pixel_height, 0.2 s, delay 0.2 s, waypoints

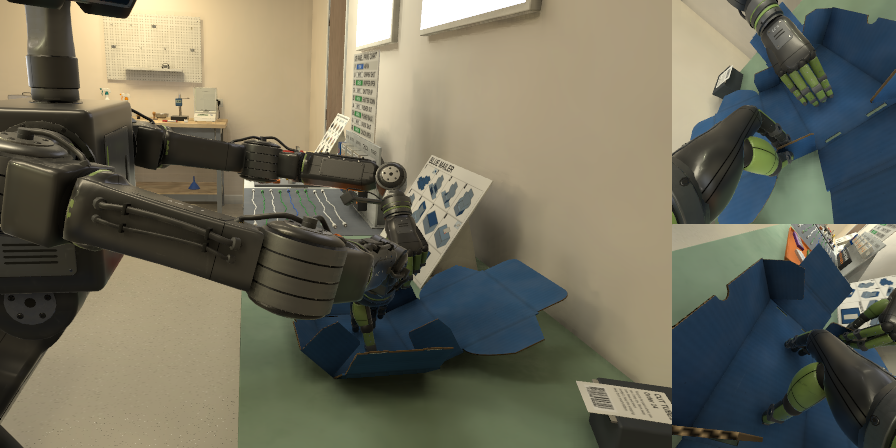R 70 459 883, 10 100 3, -14 -2 99, 96, tips 13 -12 123, 21 106 124, 4 107 124, -12 107 122, -29 105 102. L 147 403 1035, 7 100 4, -18 -2 98, 0, tips 14 -38 124, 22 -51 125, 6 -51 124, -10 -41 57, -21 -39 53. Base. Camera 473, 1 26 97, 100 -4 0

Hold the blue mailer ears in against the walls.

R362349000496501501499t502500500i500500500m500499502r500501499l500500500 L381281074503500480500t504479491i498512495m500509496r500500500l500500500 B500500500
